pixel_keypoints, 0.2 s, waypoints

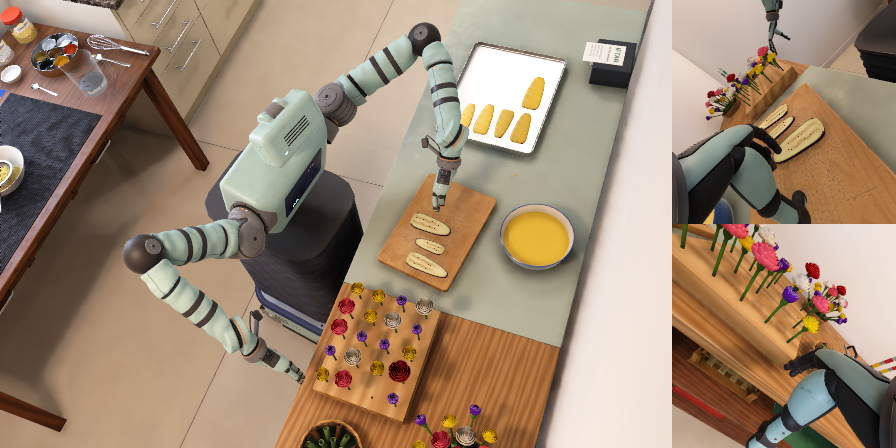R -131 374 1696, 14 46 88, 85 40 -35, 81, tips 13 -10 103, 18 89 104, 3 90 105. L 296 -70 1848, 18 47 86, 30 -86 41, 36, tips 13 -6 94, 13 -72 95, 5 -37 62. Base. Camera 1672, -18 -48 -86

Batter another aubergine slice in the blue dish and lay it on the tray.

R439694500433700500465728500 L592448494598467495589495494t500500500i500500500m500500500 B500500500
